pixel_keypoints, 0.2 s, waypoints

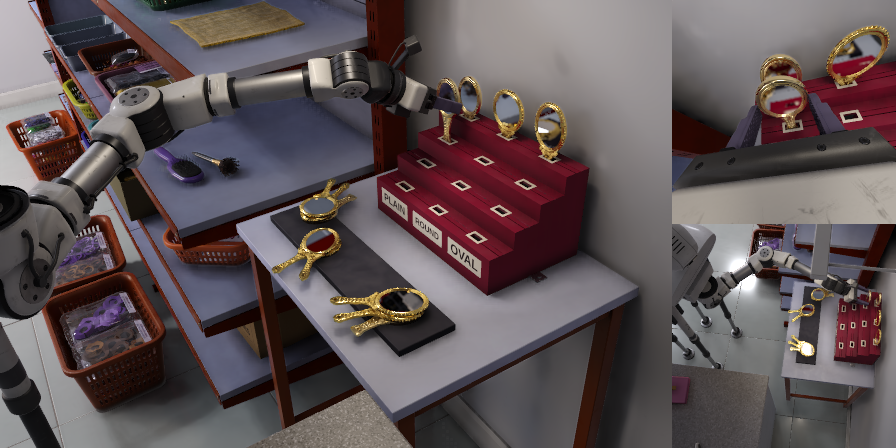R 204 -234 1257, 81 9 59, 49 44 -75, 66. Base. Camera 738, -8 -83 -55

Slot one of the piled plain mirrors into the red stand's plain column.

R558307507592317504618336508 B500500500
